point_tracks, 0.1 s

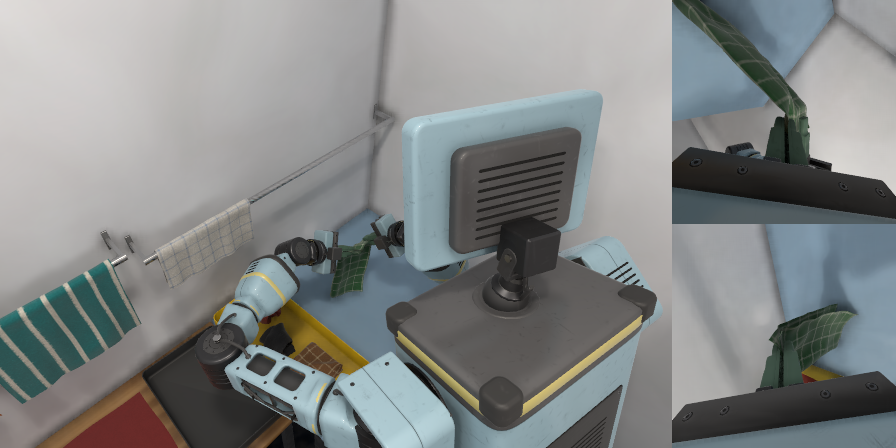R 95 45 1215, -55 14 83, 49 85 18, 2. L 37 76 1186, 69 2 72, 8 -100 -5, 2. Base. Camera 1099, 2 -72 -70
0: (395.0, 233.9, 1.116)
1: (365.7, 235.4, 1.213)
2: (369.4, 241.9, 1.217)
10: (317.6, 251.1, 1.100)
11: (348.5, 245.9, 1.186)
12: (347.9, 253.6, 1.187)
base: (0.000, 0.000, 0.000)

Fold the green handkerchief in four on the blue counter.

0: (400.9, 236.1, 1.101)
1: (370.9, 236.4, 1.199)
2: (374.7, 243.4, 1.204)
10: (321.2, 253.7, 1.087)
11: (353.2, 247.0, 1.169)
12: (353.0, 255.4, 1.170)
